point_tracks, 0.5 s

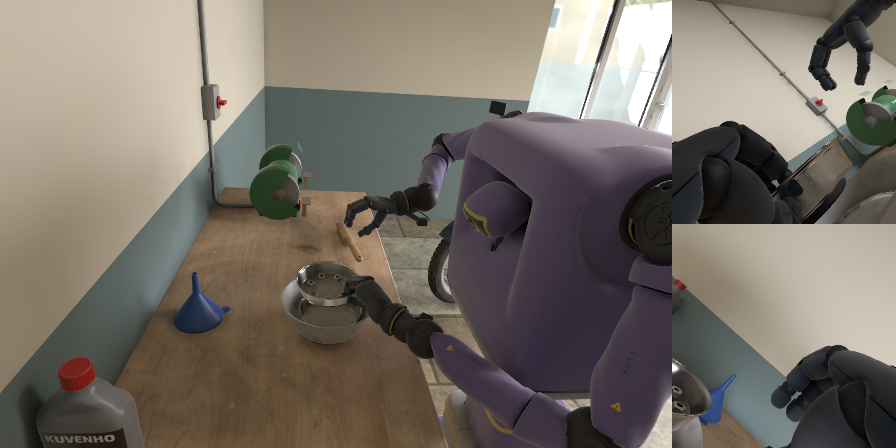R 51 7 1040, -69 71 14, -68 -56 -47, 33, tips 17 15 105, 26 64 106, 7 64 106. L 35 162 900, -61 25 75, 36 93 -2, 0, tips 17 -34 104, 26 -48 106, 7 -48 106. Camera 639, 6 -90 -43
0: (388.3, 191.8, 1.022)
1: (361.8, 231.4, 1.052)
2: (348.1, 219.7, 1.027)
3: (0.017, 0.015, 0.105)
4: (0.026, 0.064, 0.106)
5: (0.007, 0.064, 0.106)
10: (389.4, 289.0, 0.810)
11: (352.5, 300.2, 0.900)
12: (349.3, 291.8, 0.901)
13: (0.017, -0.034, 0.104)
14: (0.026, -0.048, 0.106)
15: (0.007, -0.048, 0.106)

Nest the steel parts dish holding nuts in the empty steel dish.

0: (388.3, 191.8, 1.022)
1: (361.8, 231.4, 1.052)
2: (348.2, 219.8, 1.027)
5: (0.007, 0.065, 0.106)
10: (384.4, 291.8, 0.826)
11: (352.1, 309.6, 0.914)
12: (348.1, 301.5, 0.916)
13: (0.020, -0.061, 0.090)
14: (0.026, -0.029, 0.095)
15: (0.007, -0.037, 0.101)
